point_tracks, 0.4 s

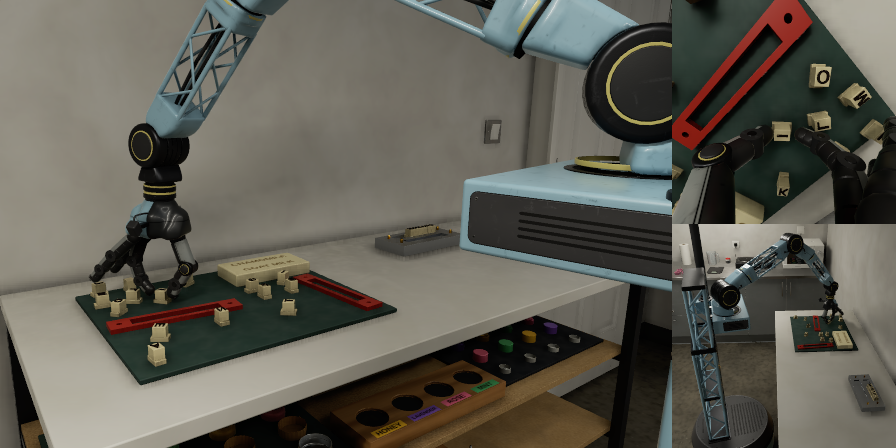R -346 122 1066, -6 97 22, -97 -12 23, 28, tips 0 -26 176, 30 124 157, 0 25 178, -30 125 157. Base. Camera 395, 2 -98 -21
0: (159.2, 226.0, 1.039)
1: (170.6, 286.8, 1.060)
2: (149.0, 283.3, 1.071)
3: (0.000, -0.026, 0.176)
4: (0.030, 0.124, 0.157)
5: (0.000, 0.025, 0.178)
6: (-0.030, 0.125, 0.157)
base: (0.000, 0.000, 0.000)

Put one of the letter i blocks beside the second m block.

0: (159.8, 227.2, 1.040)
1: (165.8, 287.0, 1.064)
2: (154.7, 285.2, 1.070)
3: (0.000, -0.020, 0.176)
5: (0.000, 0.018, 0.178)
